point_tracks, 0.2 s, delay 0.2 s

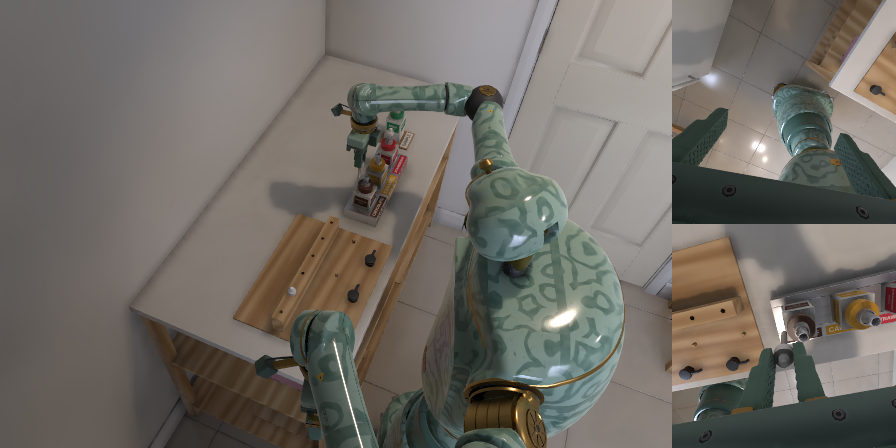R 67 -177 1514, -3 64 77, 39 -70 60, 19. L -23 288 905, -3 63 78, 15 -76 63, 110. Base. Camera 1292, 3 -63 -77
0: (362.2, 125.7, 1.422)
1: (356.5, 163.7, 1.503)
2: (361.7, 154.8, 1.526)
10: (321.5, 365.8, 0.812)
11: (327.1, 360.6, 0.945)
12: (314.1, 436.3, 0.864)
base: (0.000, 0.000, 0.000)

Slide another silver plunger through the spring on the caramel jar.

0: (380.9, 101.3, 1.470)
1: (374.7, 138.7, 1.552)
2: (378.9, 131.4, 1.573)
10: (321.4, 365.8, 0.812)
11: (327.0, 360.6, 0.945)
12: (314.0, 436.4, 0.864)
